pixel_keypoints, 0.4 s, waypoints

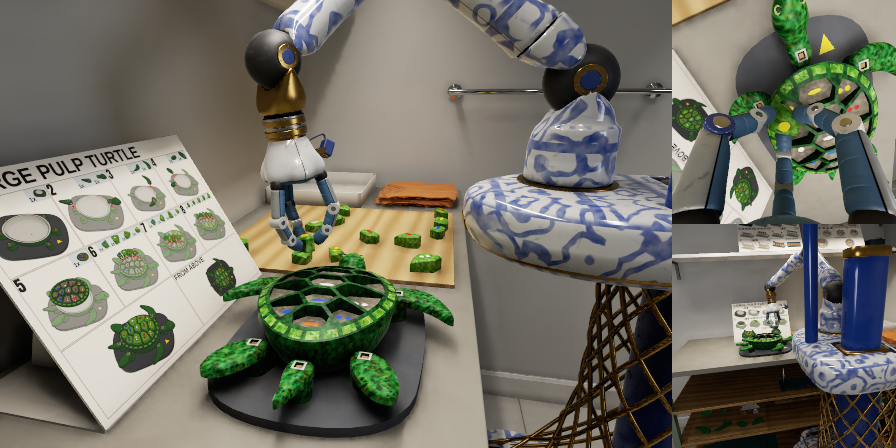R -47 19 676, 14 94 31, 44 22 -87, 21, tips 0 -18 146, 17 9 146, -17 9 146. Base. Camera 1149, -1 -96 -29

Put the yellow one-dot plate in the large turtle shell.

R458417480469533473476540492t500506498i493496497m507496497 B500500500
